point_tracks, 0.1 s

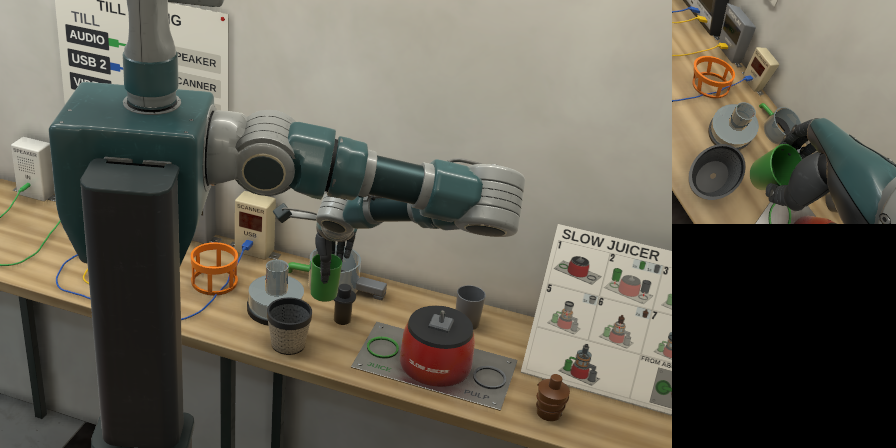R -21 82 1873, -6 85 53, -1 -53 85, 50, tips 16 14 124, 21 79 125, 3 79 125, -13 72 122, -27 74 109. Base. Camera 1989, 6 -85 -52
0: (327.8, 212.5, 1.810)
1: (324.2, 275.7, 1.843)
2: (324.1, 255.3, 1.903)
3: (0.016, 0.014, 0.124)
4: (0.021, 0.079, 0.125)
5: (0.003, 0.079, 0.125)
6: (-0.013, 0.072, 0.122)
7: (-0.027, 0.074, 0.109)
base: (0.000, 0.000, 0.000)

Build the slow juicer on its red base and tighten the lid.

0: (355.0, 223.7, 1.813)
1: (350.8, 284.3, 1.853)
2: (350.1, 267.9, 1.899)
3: (0.017, 0.032, 0.122)
4: (0.021, 0.069, 0.124)
5: (0.004, 0.070, 0.124)
